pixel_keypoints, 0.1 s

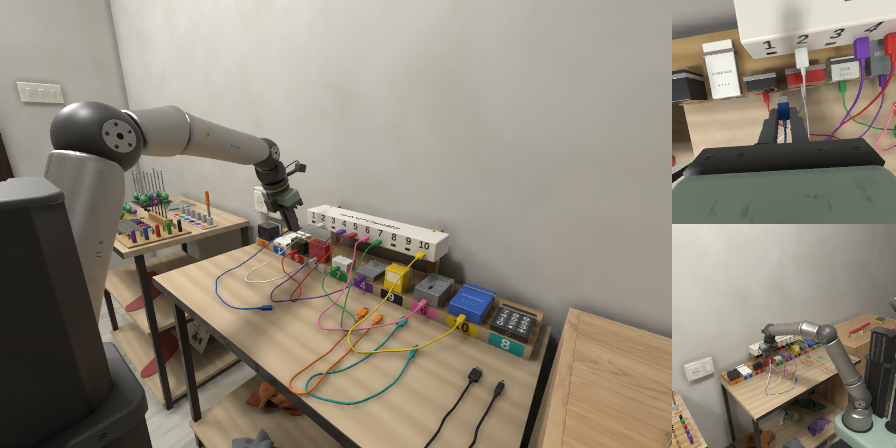R -123 7 866, 24 80 55, 73 23 -65, 16. Base. Camera 423, 2 -95 -31

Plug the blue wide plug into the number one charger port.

R451443532461494525466496538
